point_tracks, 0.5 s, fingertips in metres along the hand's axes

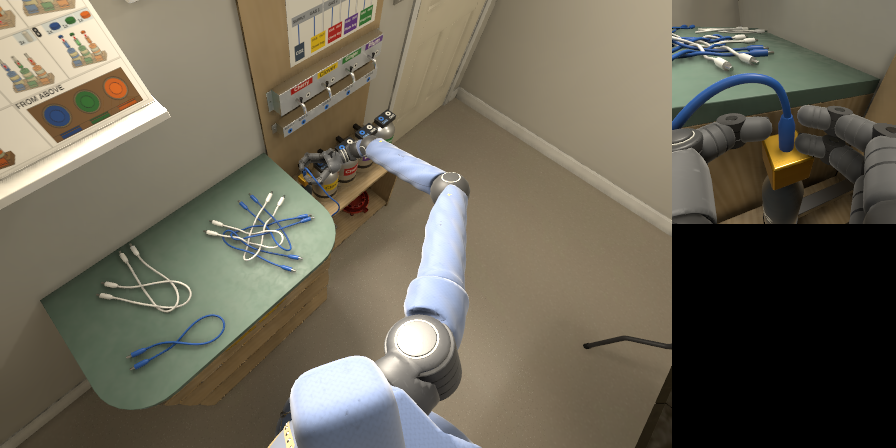R -142 -212 1431, -91 42 -2, -38 -82 44, 23, tips 0 -23 158, 15 22 160, -15 22 160. Base. Camera 1950, 5 -48 -88
0: (327.3, 162.0, 1.432)
1: (303.6, 177.4, 1.421)
2: (300.2, 169.8, 1.440)
3 thumb: (0.000, -0.023, 0.158)
4 index: (0.015, 0.022, 0.160)
5 middle: (-0.015, 0.022, 0.160)
base: (0.000, 0.000, 0.000)

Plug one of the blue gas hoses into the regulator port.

0: (329.2, 167.6, 1.423)
1: (302.3, 177.3, 1.425)
2: (301.7, 169.1, 1.447)
3 thumb: (0.000, -0.024, 0.158)
4 index: (0.015, 0.022, 0.161)
5 middle: (-0.015, 0.026, 0.161)
